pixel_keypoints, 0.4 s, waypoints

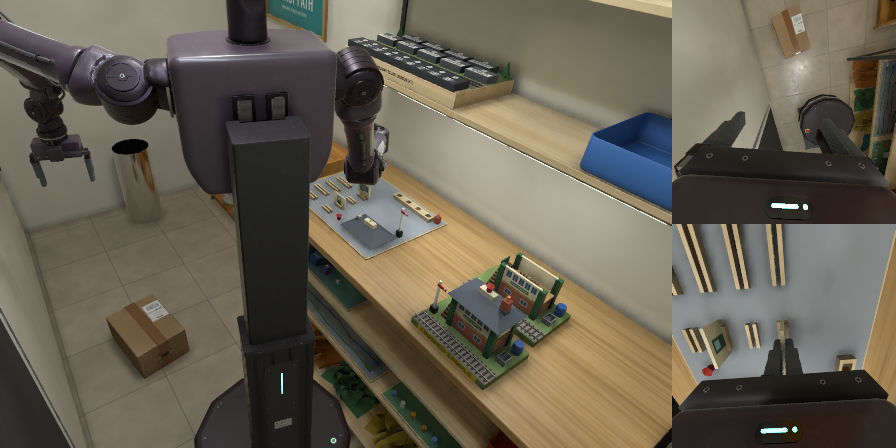R 102 -135 1684, -5 80 60, 81 -32 49, 4. L -741 -125 1287, -5 81 59, 95 -14 28, 110. Base. Camera 941, 5 -80 -59

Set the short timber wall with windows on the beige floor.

R559414422554459432557457428 L220372499259427499207435499 B500500500
